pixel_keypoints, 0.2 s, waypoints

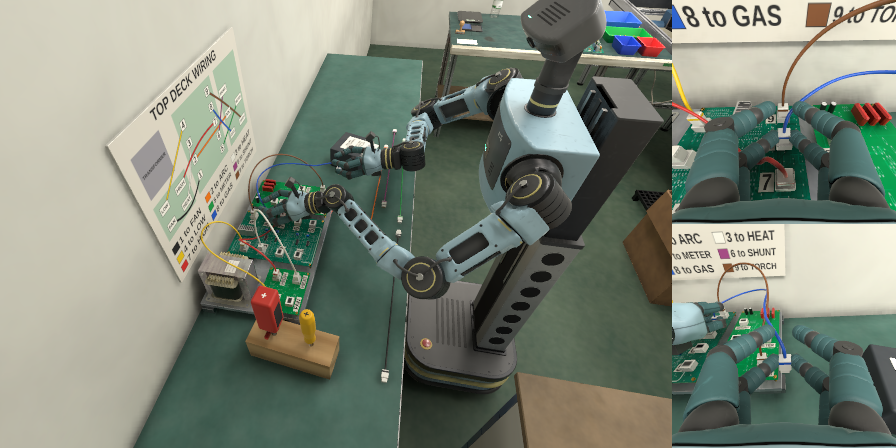R 9 -182 1115, -95 4 32, 20 -70 69, 17, tips 19 -17 131, 19 16 131, -19 13 130, -19 -11 131. L -195 -43 1052, -92 9 39, 21 -70 68, 16, tips 19 16 131, 19 -16 130, -19 -11 130, -19 12 131. Base. Camera 822, 0 -68 -73

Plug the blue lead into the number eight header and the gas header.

R541402499501412502503405497m500459468r500541467 L468469501434469504429485499t500505501i500495501m500526484r500472484 B500500500
